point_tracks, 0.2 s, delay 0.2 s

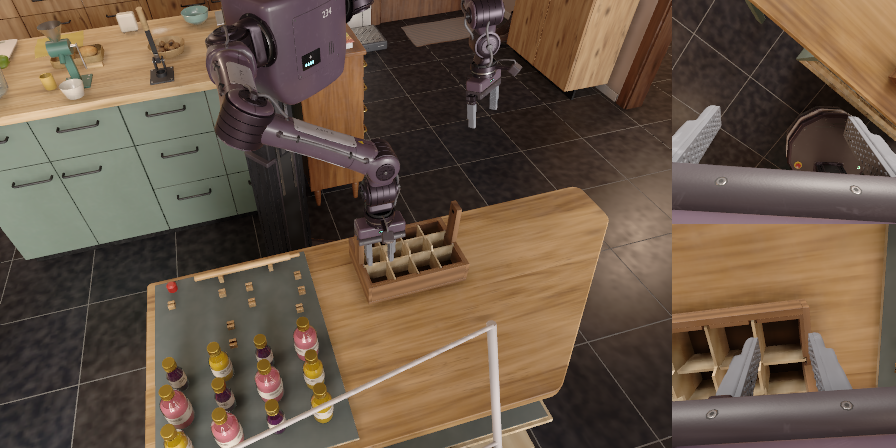R 108 82 1179, 7 76 65, -97 20 -13, 42. L 425 -318 1392, 17 77 62, -67 55 -50, 110. Base. Camera 1070, -5 -70 -71
0: (378.5, 219.2, 1.101)
1: (391.2, 254.0, 1.183)
2: (366.8, 259.3, 1.175)
10: (482.7, 73.3, 1.318)
11: (470.2, 123.2, 1.359)
12: (493.2, 103.5, 1.424)
base: (0.000, 0.000, 0.000)

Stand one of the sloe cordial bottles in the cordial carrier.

0: (348.5, 239.7, 1.061)
1: (365.2, 279.2, 1.130)
2: (339.2, 284.0, 1.123)
10: (482.3, 73.1, 1.317)
11: (469.8, 123.1, 1.359)
12: (492.8, 103.3, 1.424)
